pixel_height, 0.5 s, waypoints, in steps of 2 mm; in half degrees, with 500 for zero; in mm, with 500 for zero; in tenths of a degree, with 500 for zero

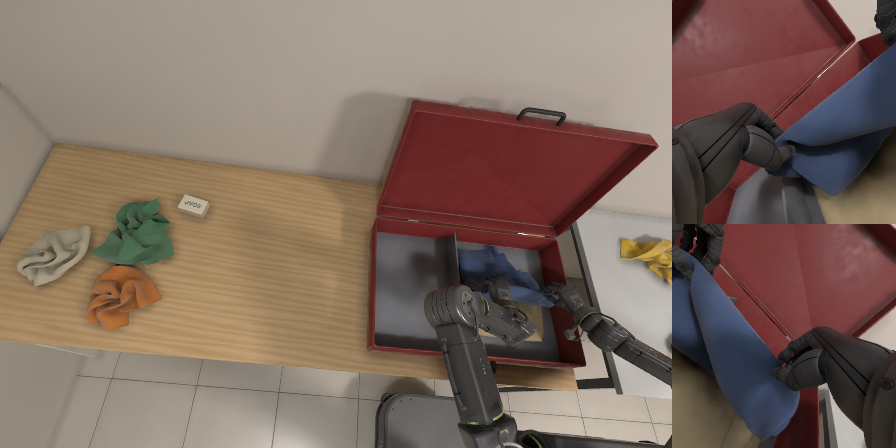R 817 1040 310, -9 92 37, -21 -38 90, 0, tips 16 37 103, 19 49 106, 3 47 105, -11 42 103, -23 43 92. L 629 1040 323, 5 92 38, -13 38 -92, 2, tips 15 -35 102, 13 -52 105, 3 -48 105, -10 -45 103, -24 -45 92. Base. Camera 1965, 11 89 45, 99 -12 0

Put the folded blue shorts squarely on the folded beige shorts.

R540319435475515496500t501526485i497481491m500493496r500500500 L486314435475498503498t502474486i503520492m501507497r500502500l500500500
